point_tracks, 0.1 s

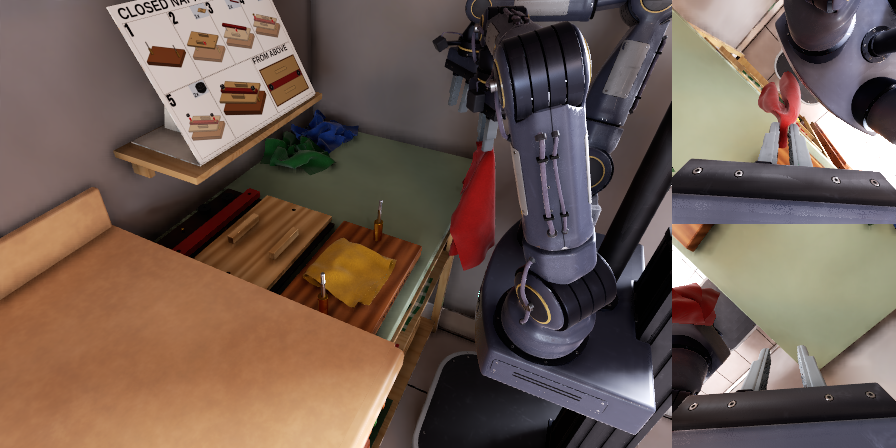R 300 -296 1096, -8 80 60, -39 -58 72, 34. L 306 -167 916, 6 79 60, 23 58 -78, 11. Base. Camera 680, 1 -79 -61
0: (469.8, 52.7, 1.024)
1: (463.7, 107.0, 1.077)
2: (450.9, 98.6, 1.116)
10: (493.1, 84.4, 0.843)
11: (487.7, 145.1, 0.904)
12: (480.3, 138.5, 0.928)
base: (0.000, 0.000, 0.000)

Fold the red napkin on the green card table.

0: (468.6, 53.9, 1.042)
1: (462.4, 107.6, 1.093)
2: (450.4, 98.6, 1.136)
10: (494.7, 83.0, 0.854)
11: (488.0, 142.9, 0.916)
12: (483.6, 137.3, 0.936)
